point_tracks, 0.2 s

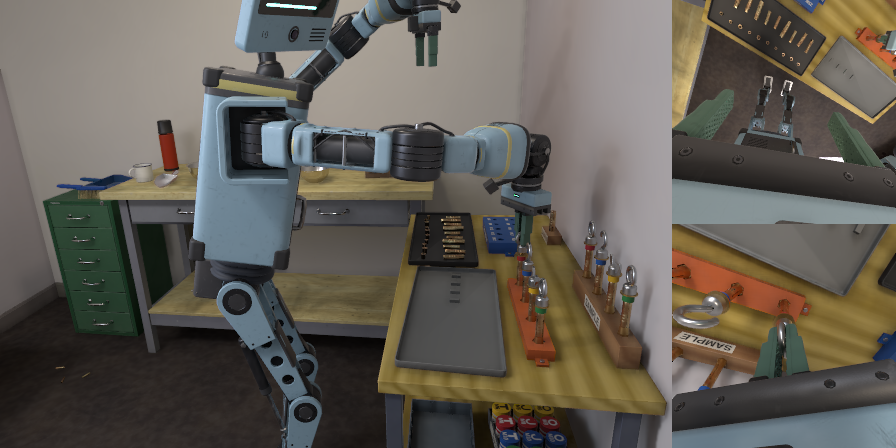R 432 34 1154, 5 95 31, -35 -27 90, 7. L 239 -431 1324, 7 95 32, 10 31 -95, 110. Base. Camera 558, -6 -95 -31
0: (524.9, 187.4, 1.117)
1: (525.6, 239.5, 1.142)
2: (517.7, 236.0, 1.166)
10: (424.8, 11.7, 1.286)
11: (432.3, 60.7, 1.263)
12: (418.8, 60.5, 1.386)
base: (0.000, 0.000, 0.000)

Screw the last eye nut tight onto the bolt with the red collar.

0: (525.0, 187.4, 1.117)
1: (524.2, 239.1, 1.145)
2: (519.1, 236.4, 1.163)
10: (424.9, 11.7, 1.286)
11: (432.3, 60.7, 1.263)
12: (418.8, 60.6, 1.386)
